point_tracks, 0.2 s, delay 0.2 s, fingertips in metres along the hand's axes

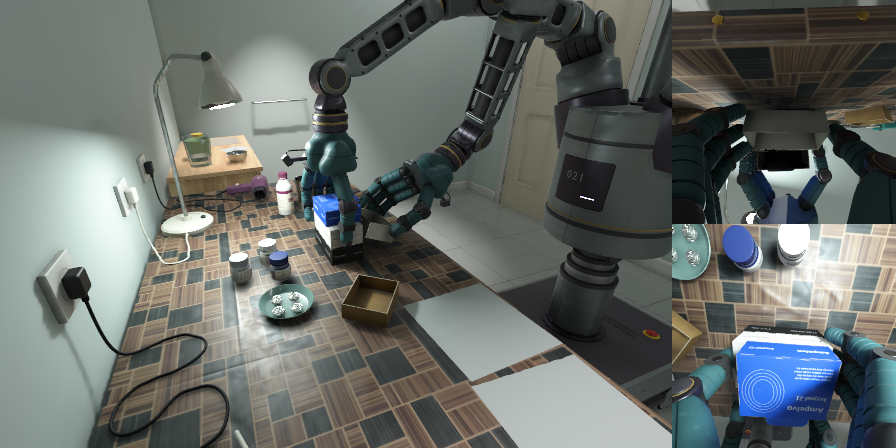R -11 -9 888, 1 91 41, -40 -37 84, 145, tips 0 -91 231, 37 78 235, 0 82 234, -37 79 234. L 131 -18 937, -74 67 0, 32 35 -88, 136, tips 0 87 231, 37 -73 235, 0 -78 234, -37 -74 234. Camera 453, -4 -91 -42
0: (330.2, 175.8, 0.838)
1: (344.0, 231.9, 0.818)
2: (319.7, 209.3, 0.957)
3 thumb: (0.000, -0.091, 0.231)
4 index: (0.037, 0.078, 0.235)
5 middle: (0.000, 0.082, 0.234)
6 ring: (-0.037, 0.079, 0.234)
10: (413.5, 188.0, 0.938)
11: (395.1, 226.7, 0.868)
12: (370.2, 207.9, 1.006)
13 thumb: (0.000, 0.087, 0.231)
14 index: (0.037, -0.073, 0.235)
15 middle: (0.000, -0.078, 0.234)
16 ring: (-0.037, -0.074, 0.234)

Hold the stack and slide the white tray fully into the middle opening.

0: (330.2, 175.8, 0.838)
1: (342.7, 230.7, 0.825)
2: (320.7, 210.2, 0.950)
3 thumb: (0.000, -0.088, 0.232)
5 middle: (0.000, 0.078, 0.235)
6 ring: (-0.037, 0.077, 0.234)
10: (413.1, 187.6, 0.937)
11: (393.6, 225.4, 0.874)
12: (371.1, 208.9, 0.999)
13 thumb: (0.000, 0.084, 0.232)
15 middle: (0.000, -0.071, 0.234)
